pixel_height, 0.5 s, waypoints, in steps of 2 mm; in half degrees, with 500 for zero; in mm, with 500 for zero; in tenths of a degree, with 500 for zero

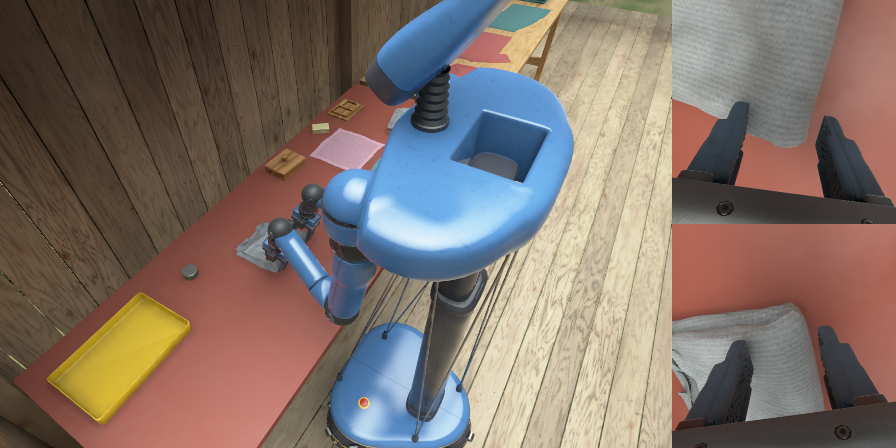R -168 1198 1088, -25 96 11, 81 27 -52, 53. L -251 1198 955, -20 96 21, 82 28 -51, 55. Base. Camera 2055, -2 73 69, 100 3 0

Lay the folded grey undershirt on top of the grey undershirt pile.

R301235417499499501500 L276264417 B500500500
